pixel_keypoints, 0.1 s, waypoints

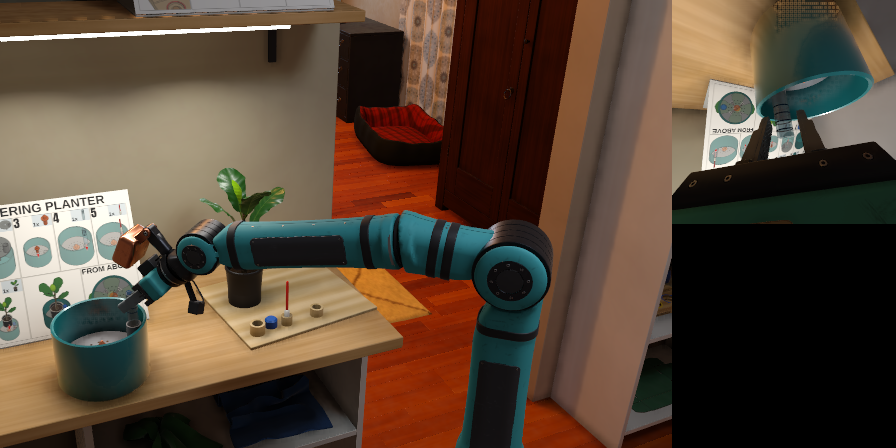R -403 151 1446, -73 49 47, -30 40 -87, 36. Camera 1779, 4 -90 -42

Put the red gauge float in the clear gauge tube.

R349544488317577489302597489
